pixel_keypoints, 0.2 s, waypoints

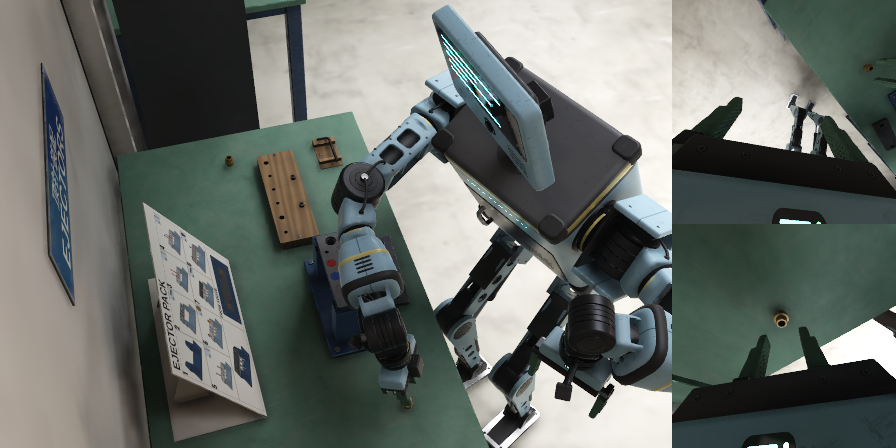R 146 334 1592, 27 67 70, 27 -75 61, 42. L 392 284 1355, 2 63 77, -74 -51 44, 110. Base. Camera 1510, -1 -64 -77

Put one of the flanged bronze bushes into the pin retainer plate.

R556707513566775513572735512 L740692500 B500500500
